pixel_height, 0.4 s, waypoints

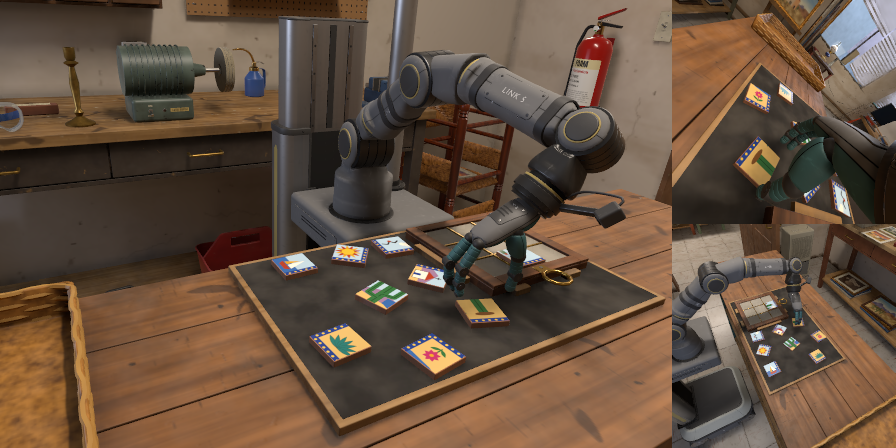R 208 319 543, 0 100 0, -98 0 -17, 61, tips 12 3 105, 18 75 105, 3 76 105. Base. Camera 372, 2 41 91, 100 -5 0

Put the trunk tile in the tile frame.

R482289048499500500501t500500500i500500500m500500500 B500500500
